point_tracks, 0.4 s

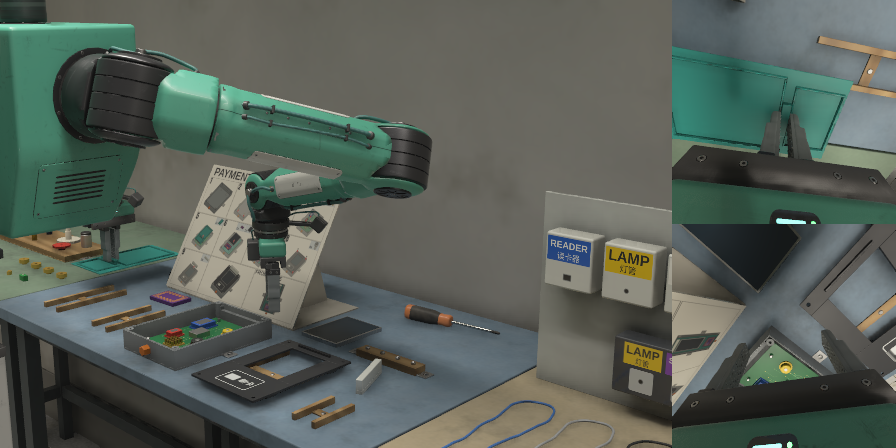R -119 138 1761, 1 97 24, 12 24 -96, 91. L -517 72 2142, -1 97 24, -69 17 -70, 10. Base. Camera 638, 0 -97 -23
0: (270.2, 234.8, 1.732)
1: (270.2, 287.3, 1.814)
2: (273.5, 305.7, 1.707)
10: (107.3, 203.4, 2.113)
11: (104.5, 255.5, 2.132)
12: (115.6, 253.1, 2.152)
base: (0.000, 0.000, 0.000)

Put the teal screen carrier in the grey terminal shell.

0: (330.3, 234.1, 1.753)
1: (311.8, 286.8, 1.832)
2: (351.3, 303.5, 1.730)
10: (83.3, 211.8, 2.015)
11: (82.3, 266.0, 2.036)
12: (90.4, 264.2, 2.050)
